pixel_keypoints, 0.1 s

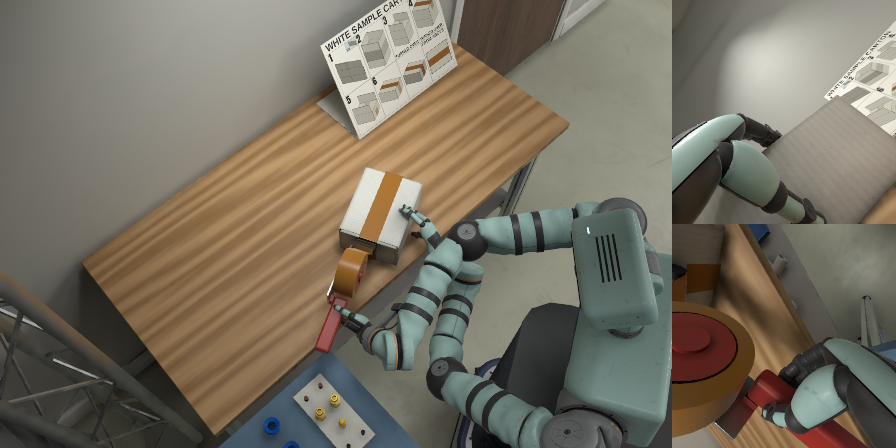R 7 198 1391, -78 -53 33, 11 40 91, 16, tips 11 24 104, 17 53 105, 3 52 104. L 189 -5 1551, -60 -33 73, 34 72 61, 78, tips 13 6 105, 18 -85 106, 4 -85 105. Base. Camera 1419, -4 -49 -87

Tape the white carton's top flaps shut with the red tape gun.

R545669501502621506504625496t495525489i500483493m501491496 L605520502576514500567480506t500500499i499511502m499510501 B500500500
